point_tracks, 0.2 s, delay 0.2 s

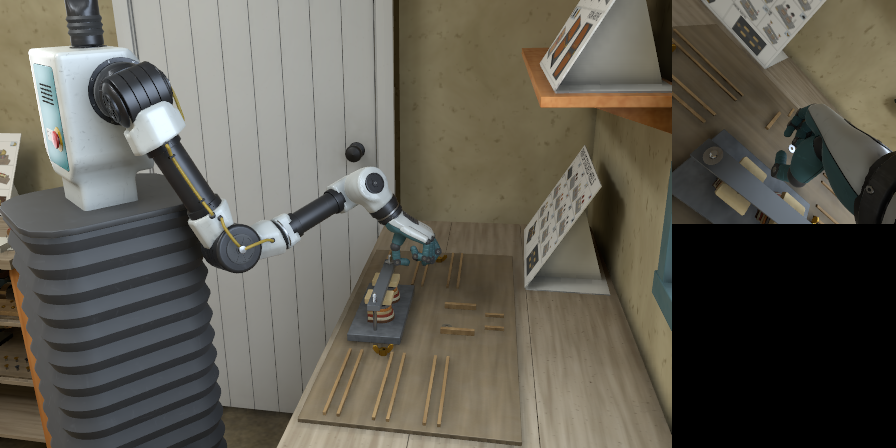R 176 96 1467, 4 94 33, 100 -3 -3, 13, tips 17 27 107, 18 67 108, 7 43 74, -10 40 66, -21 40 60. Base. Camera 1486, -4 -95 -32
0: (414.9, 214.8, 1.428)
1: (407.2, 266.6, 1.467)
2: (422.3, 266.3, 1.466)
3: (0.017, 0.027, 0.107)
4: (0.018, 0.067, 0.108)
5: (0.007, 0.043, 0.074)
6: (-0.010, 0.040, 0.066)
7: (-0.021, 0.040, 0.060)
base: (0.000, 0.000, 0.000)

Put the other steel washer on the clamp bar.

0: (442.0, 241.5, 1.367)
1: (433.1, 293.8, 1.412)
2: (448.7, 295.5, 1.401)
7: (-0.021, 0.039, 0.060)
